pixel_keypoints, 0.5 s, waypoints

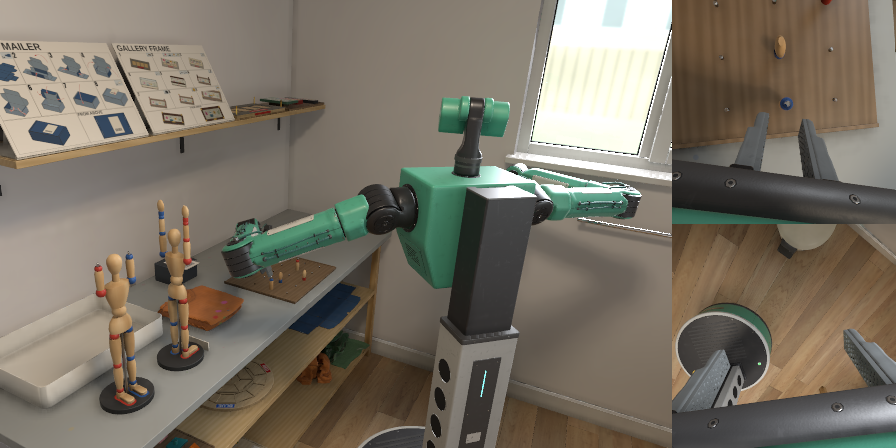R 675 4 1998, -6 94 34, 95 -5 30, 110. L -263 180 1911, 21 76 61, 76 26 -59, 29. Base. Camera 927, 6 -94 -34

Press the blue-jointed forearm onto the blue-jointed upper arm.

R674457500 L425549516 B500500500
